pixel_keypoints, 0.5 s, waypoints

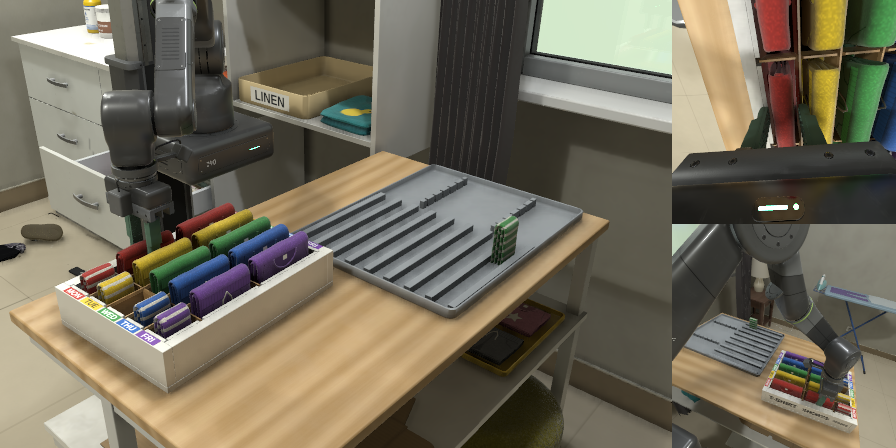R -309 40 1121, -1 89 45, 78 28 -55, 34. Base. Camera 638, 1 -89 -45

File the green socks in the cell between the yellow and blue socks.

R318391485 B500500500
